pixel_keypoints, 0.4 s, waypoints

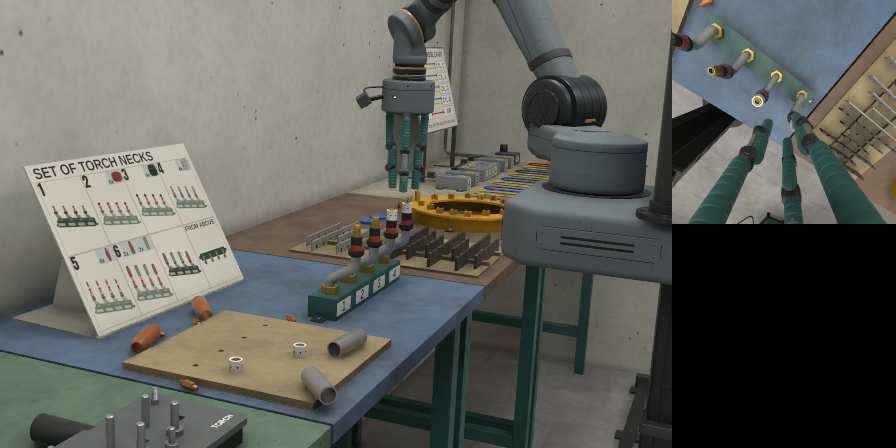R 132 -81 1730, -3 97 22, -81 -16 56, 36. Base. Camera 475, 3 -98 -21

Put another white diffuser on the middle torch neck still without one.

R541356410552460411524453411 B500500500
